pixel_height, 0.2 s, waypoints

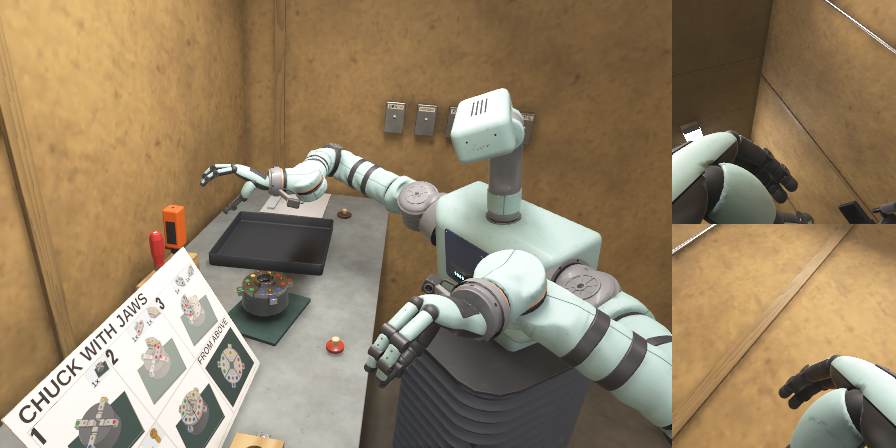R -235 352 889, -78 57 -27, -59 -81 -3, 63, tips 13 2 105, 18 77 105, 3 77 105. L 60 293 321, -66 58 -48, 36 81 47, 20, tips 13 -23 105, 17 -56 105, 3 -55 105. Base. Camera 678, 2 41 91, 100 -6 0

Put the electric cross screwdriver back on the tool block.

done
